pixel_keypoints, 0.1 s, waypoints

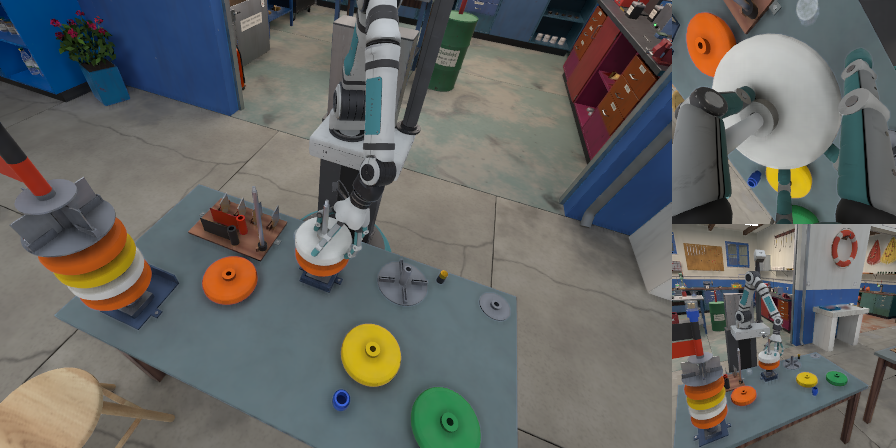R 2 43 914, -40 68 62, 86 51 -1, 107, tips 0 -65 147, 100 -33 140, 36 49 147, -35 49 147, -99 -33 140. Base. Camera 913, 8 -67 -74

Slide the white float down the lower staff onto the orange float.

R519463471480491473522528473t500493500i504499497m505506500r495506500l496499497 B499500500
